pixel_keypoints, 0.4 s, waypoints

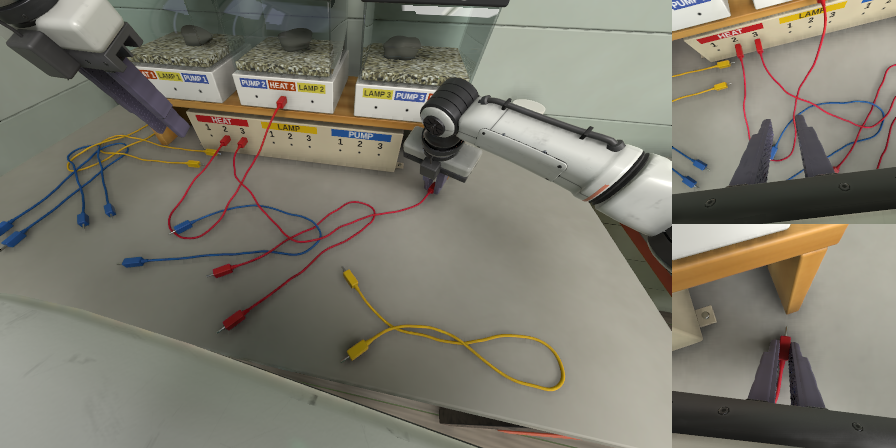R 237 -93 584, 29 29 91, 77 49 -40, 13. L -267 -158 382, 11 30 95, 96 22 -18, 30. Base. Head 16 51. Camera 414, 0 -63 -78

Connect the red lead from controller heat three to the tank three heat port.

R634307252606370309616373322 B500500500 E500500
